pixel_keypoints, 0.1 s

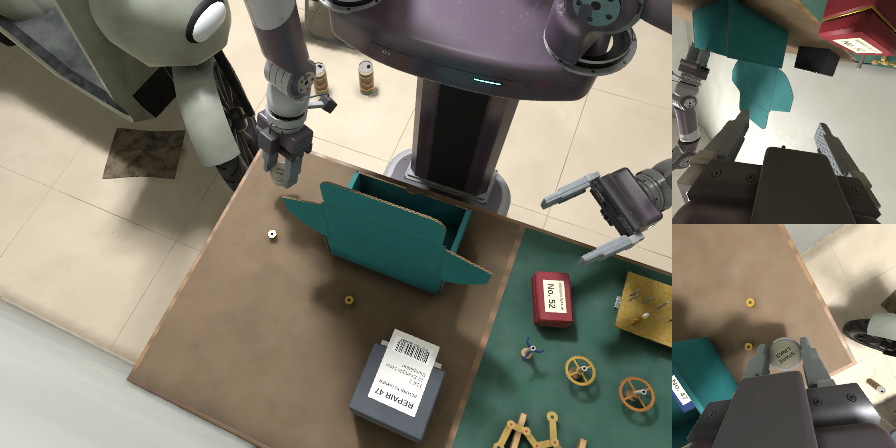R -104 -98 994, -15 62 77, -72 -60 35, 45. L 359 8 815, -91 41 -2, 39 84 -38, 94. Base. Camera 926, -9 -42 -91

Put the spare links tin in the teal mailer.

R449348498455434500434408497 L799460499750554499710461501 B500500500
